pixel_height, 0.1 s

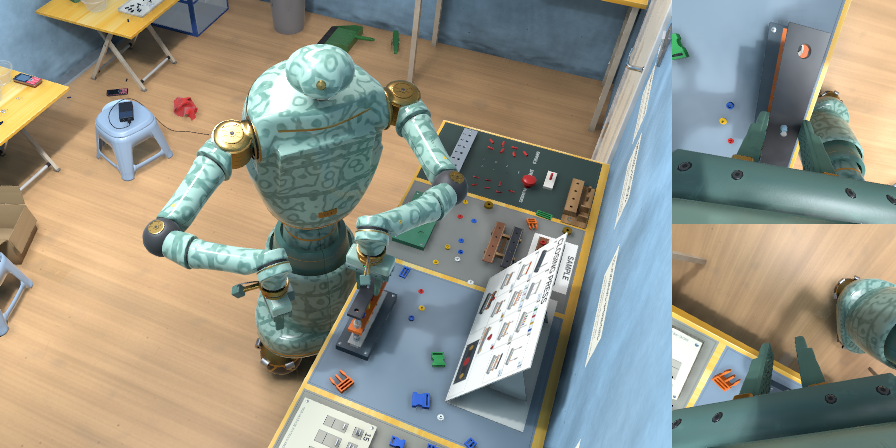R -136 1361 952, 0 100 0, -38 0 92, 27. L 92 1325 1028, 0 100 1, -91 0 41, 35. Base. Camera 1479, 1 73 68, 100 -1 0

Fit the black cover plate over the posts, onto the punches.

R276319118 L369288146500500500465 B500500500
